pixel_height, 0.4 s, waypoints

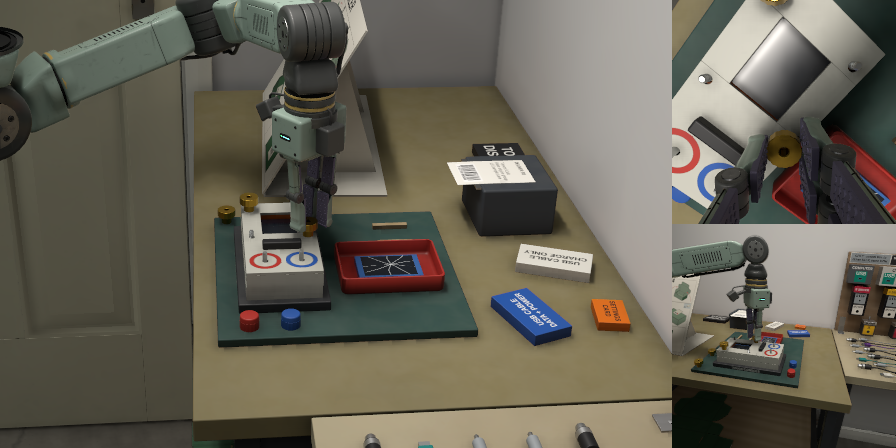R -20 669 1295, 0 100 0, 68 0 73, 22. Camera 767, 1 47 88, 100 -2 0

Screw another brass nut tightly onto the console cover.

R307213098499523500510
